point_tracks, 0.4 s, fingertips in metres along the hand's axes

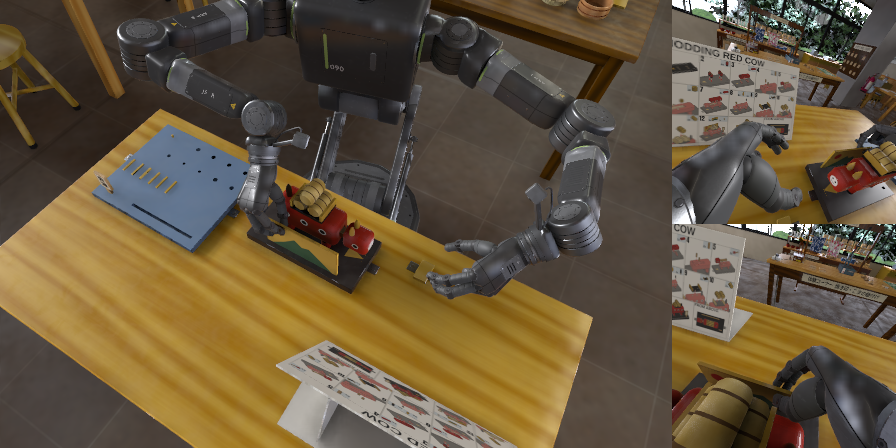R -117 5 969, 35 68 64, -56 70 -44, 5, tips 15 35 124, 25 54 125, 7 55 125, -10 43 56, -22 42 51. L 195 71 850, -69 -1 72, 50 -73 47, 58, tips 15 -10 124, 24 -83 125, 6 -83 125, -10 -40 66, -22 -39 60. Base. Camera 900, 1 -55 -83
0: (251.8, 183.0, 0.892)
1: (282.1, 221.5, 0.975)
2: (274.8, 229.8, 0.964)
3 thumb: (0.015, 0.035, 0.124)
4 index: (0.025, 0.054, 0.125)
5 middle: (0.007, 0.055, 0.125)
6 ring: (-0.010, 0.043, 0.056)
7 little: (-0.022, 0.042, 0.051)
10: (505.7, 267.4, 0.763)
11: (450.7, 246.1, 0.868)
12: (434.0, 279.1, 0.831)
13 thumb: (0.015, -0.010, 0.124)
14 index: (0.024, -0.083, 0.125)
15 middle: (0.006, -0.083, 0.125)
16 ring: (-0.010, -0.040, 0.066)
17 little: (-0.022, -0.039, 0.060)
base: (0.000, 0.000, 0.000)

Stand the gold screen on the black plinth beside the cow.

0: (251.0, 183.4, 0.890)
1: (282.6, 220.6, 0.975)
2: (272.9, 231.7, 0.961)
3 thumb: (0.015, 0.032, 0.124)
4 index: (0.024, 0.059, 0.125)
5 middle: (0.007, 0.060, 0.125)
6 ring: (-0.010, 0.043, 0.057)
7 little: (-0.022, 0.042, 0.053)
13 thumb: (0.015, -0.011, 0.124)
16 ring: (-0.010, -0.040, 0.065)
